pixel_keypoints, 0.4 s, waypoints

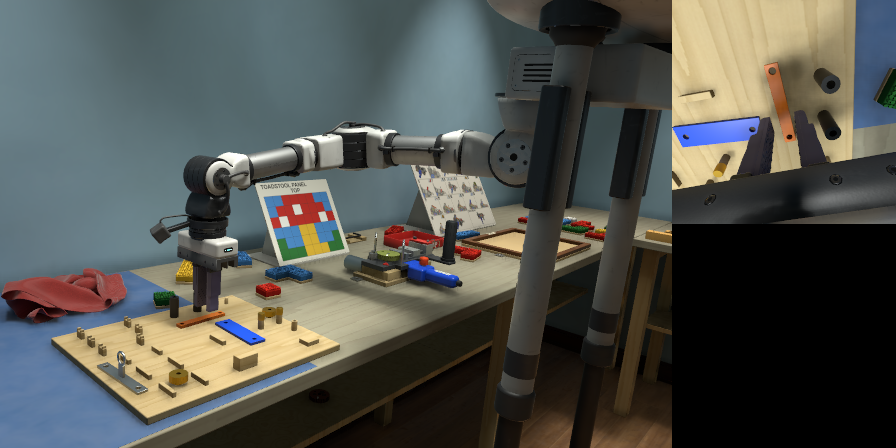R -230 137 983, -6 98 20, -76 -18 62, 24. Base. Camera 397, 7 -98 -20

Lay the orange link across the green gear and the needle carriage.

R372534505 B500500500
